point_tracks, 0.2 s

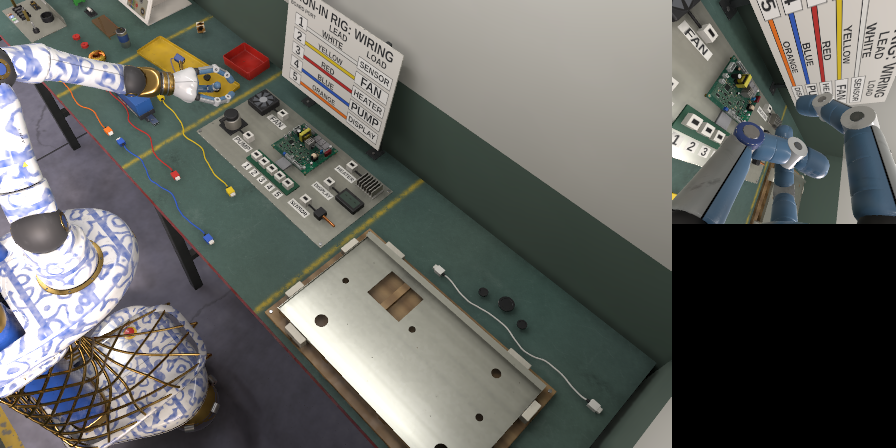R -292 -367 1520, 87 -5 50, 50 2 -87, 31, tips 0 28 103, 18 11 147, -18 11 147. Base. Camera 2118, 0 -56 -83
0: (182.1, 83.9, 1.461)
1: (223.7, 88.7, 1.542)
2: (229.9, 85.2, 1.498)
3: (0.000, 0.028, 0.103)
4: (0.018, 0.011, 0.147)
5: (-0.018, 0.011, 0.147)
base: (0.000, 0.000, 0.000)

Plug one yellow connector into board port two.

0: (187.4, 88.5, 1.497)
1: (220.0, 100.4, 1.600)
2: (229.2, 89.4, 1.570)
3: (0.000, 0.028, 0.102)
